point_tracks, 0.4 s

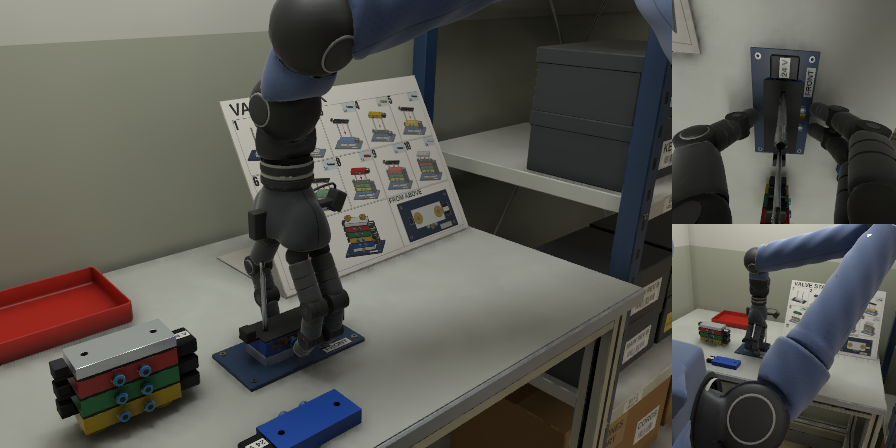R -55 120 766, 0 93 36, 63 28 -72, 66, tips 0 -45 176, 15 43 178, -15 43 178. Base. Camera 427, 0 -93 -36
0: (287.7, 229.5, 0.723)
1: (270.3, 307.8, 0.797)
2: (311.3, 335.4, 0.735)
3: (0.000, -0.045, 0.176)
4: (0.015, 0.043, 0.178)
5: (-0.015, 0.043, 0.178)
base: (0.000, 0.000, 0.000)

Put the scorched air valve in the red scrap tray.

0: (287.6, 229.4, 0.723)
1: (273.7, 310.1, 0.791)
2: (307.3, 332.6, 0.740)
3: (0.000, -0.036, 0.176)
4: (0.015, 0.035, 0.178)
5: (-0.015, 0.035, 0.178)
